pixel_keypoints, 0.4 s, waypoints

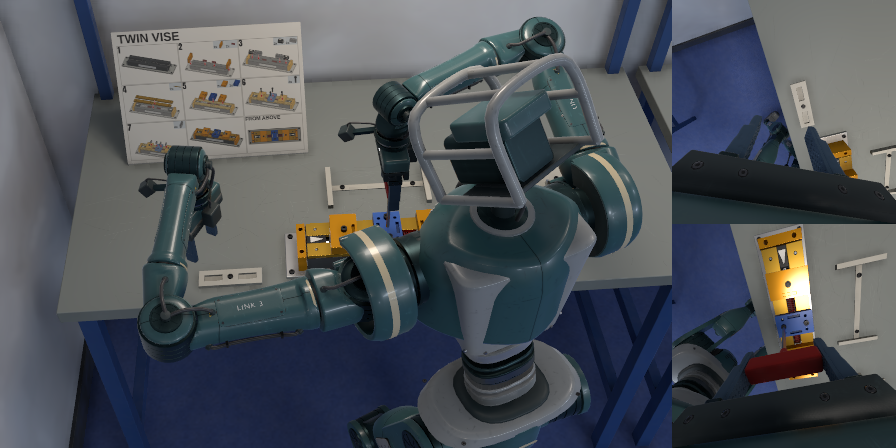R 104 -69 1639, 1 67 74, -10 -74 67, 80. L -252 34 1610, 1 65 76, 42 -69 59, 61. Base. Camera 1409, -1 -66 -75

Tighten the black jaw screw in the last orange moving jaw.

R542371499560456508523424491 L358462500 B500500500
